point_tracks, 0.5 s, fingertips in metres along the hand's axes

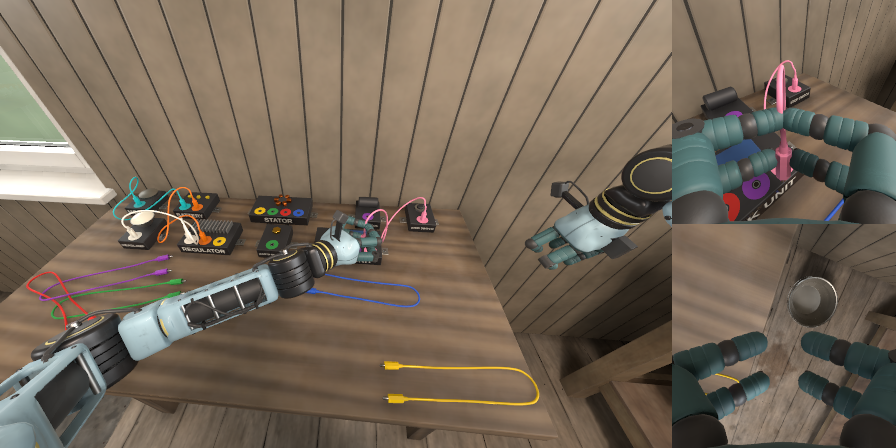R 408 67 489, -4 61 79, 97 -18 19, 22, tips 19 -19 109, 19 20 109, -19 19 109, -19 -20 109. L 77 14 583, 70 -33 63, 70 49 -52, 0, tips 19 5 108, 19 -6 108, -19 -12 108, -19 11 107. Base. Camera 528, 0 -74 -68
0: (600.5, 219.5, 0.394)
1: (537.2, 260.1, 0.485)
2: (554.7, 255.7, 0.493)
3 thumb: (0.019, -0.019, 0.109)
4 index: (0.019, 0.020, 0.109)
5 middle: (-0.019, 0.019, 0.109)
6 ring: (-0.019, -0.020, 0.109)
10: (331.4, 249.5, 0.508)
11: (371.7, 231.2, 0.578)
12: (365.1, 226.9, 0.589)
13 thumb: (0.019, 0.005, 0.108)
14 index: (0.019, -0.006, 0.108)
15 middle: (-0.019, -0.012, 0.108)
16 ring: (-0.019, 0.011, 0.107)
base: (0.000, 0.000, 0.000)

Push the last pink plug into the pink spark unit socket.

0: (600.4, 219.5, 0.394)
1: (537.1, 260.1, 0.485)
2: (554.7, 255.6, 0.493)
5 middle: (-0.019, 0.020, 0.109)
6 ring: (-0.019, -0.019, 0.109)
10: (339.7, 251.2, 0.429)
11: (367.7, 265.1, 0.526)
12: (360.0, 260.4, 0.536)
13 thumb: (0.019, -0.010, 0.094)
14 index: (0.019, 0.015, 0.085)
15 middle: (-0.019, 0.010, 0.086)
16 ring: (-0.019, -0.009, 0.087)
